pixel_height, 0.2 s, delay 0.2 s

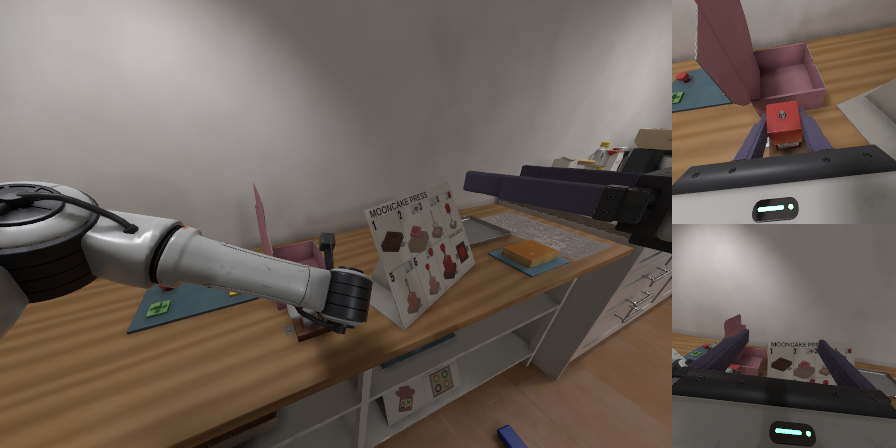R 233 71 305, -48 7 87, 88 4 48, 128. L -64 366 408, -30 62 72, 92 0 38, 52. Base. Camera 457, 0 42 91, 100 0 0

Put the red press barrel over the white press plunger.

R505177385 L308299068500500500490
